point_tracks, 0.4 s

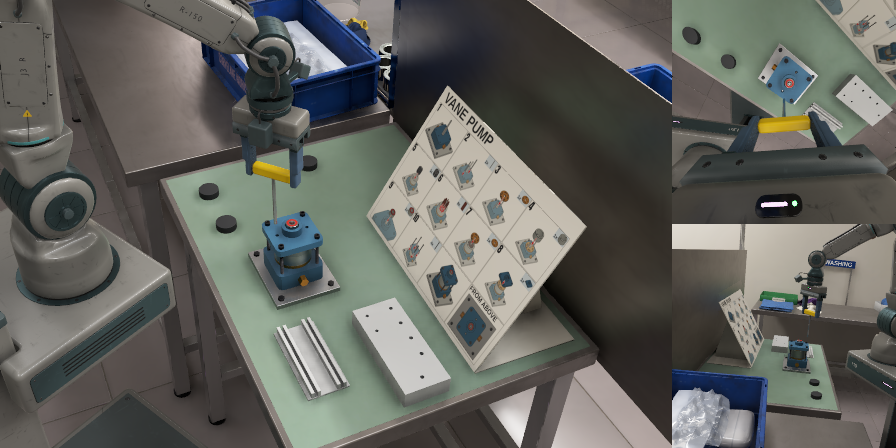R -101 -83 1330, -1 76 65, 91 28 -31, 69. Base. Camera 1047, 1 -76 -65
0: (269.5, 107.6, 1.253)
1: (247.9, 164.3, 1.344)
2: (297.0, 178.8, 1.317)
base: (0.000, 0.000, 0.000)

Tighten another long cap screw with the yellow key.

0: (264.9, 101.3, 1.266)
1: (245.1, 170.9, 1.331)
2: (290.7, 159.2, 1.357)
